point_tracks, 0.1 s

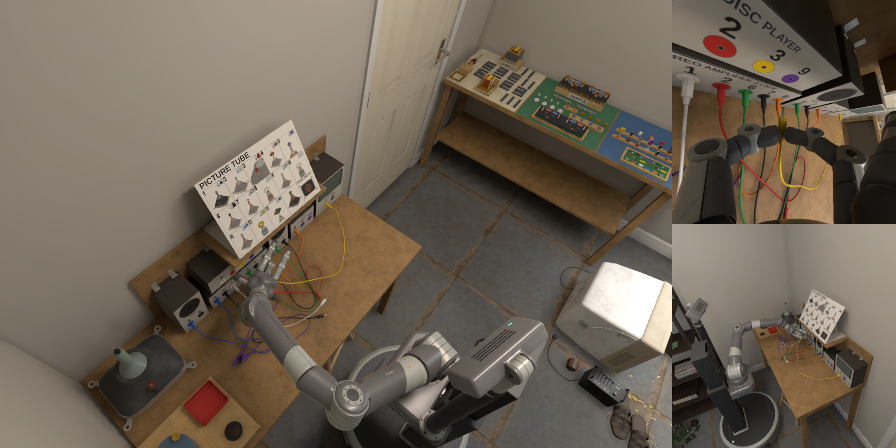R -278 181 1497, -9 -33 94, 59 -78 -22, 4, tips 0 -17 158, 30 126 156, 0 10 161, -30 127 155. Camera 1460, 7 -59 -81
0: (259.1, 285.8, 1.384)
1: (260.3, 272.9, 1.499)
2: (263.7, 268.2, 1.494)
3: (0.000, -0.017, 0.158)
4: (0.030, 0.126, 0.156)
5: (0.000, 0.010, 0.161)
6: (-0.030, 0.127, 0.155)

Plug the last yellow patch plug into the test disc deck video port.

0: (251.8, 287.4, 1.374)
1: (251.8, 273.3, 1.487)
2: (254.2, 269.1, 1.482)
3: (0.000, 0.000, 0.148)
5: (0.000, -0.015, 0.143)
